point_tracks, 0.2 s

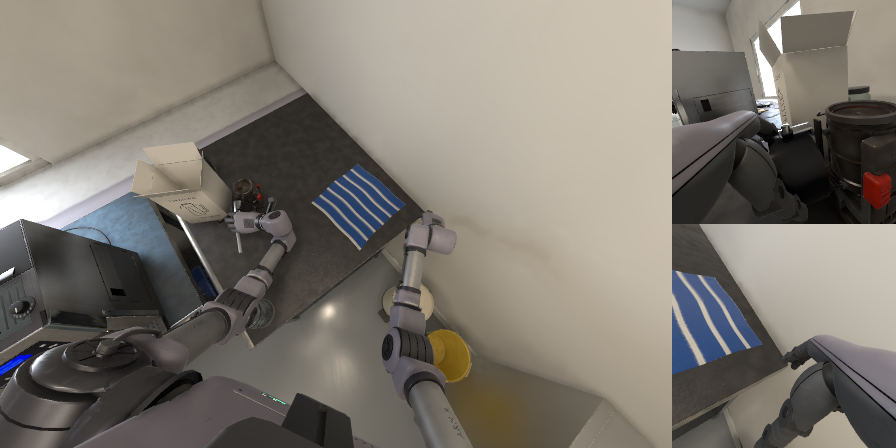R 319 22 863, -3 36 93, 37 -86 35, 96, tips 15 -12 123, 26 105 124, 5 106 125, -11 40 66, -27 38 60. L -370 -33 907, -39 -11 91, 92 -6 39, 86, tips 13 0 125, 25 -100 126, 5 -101 125, -15 -96 122, -38 -94 107. Base. Head 21 69. Camera 908, 0 -36 -93
0: (431.3, 216.5, 0.751)
1: (414.2, 242.1, 0.843)
2: (421.5, 215.8, 0.883)
3: (0.015, -0.012, 0.123)
4: (0.026, 0.105, 0.124)
5: (0.005, 0.106, 0.125)
6: (-0.011, 0.040, 0.066)
7: (-0.027, 0.038, 0.060)
10: (244.3, 217.4, 0.797)
11: (257.4, 214.2, 0.927)
12: (229.2, 215.5, 0.886)
13: (0.013, 0.000, 0.125)
14: (0.025, -0.100, 0.126)
15: (0.005, -0.101, 0.125)
16: (-0.015, -0.096, 0.122)
17: (-0.038, -0.094, 0.107)
base: (0.000, 0.000, 0.000)
head: (0.365, 1.200)

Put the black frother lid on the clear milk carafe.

0: (433.9, 213.5, 0.745)
1: (413.4, 239.0, 0.835)
2: (421.2, 213.2, 0.878)
7: (-0.027, 0.037, 0.060)
10: (241.1, 216.4, 0.760)
11: (253.1, 213.2, 0.887)
12: (227.7, 214.3, 0.852)
13: (0.020, -0.051, 0.117)
14: (0.023, -0.073, 0.129)
15: (0.005, -0.080, 0.125)
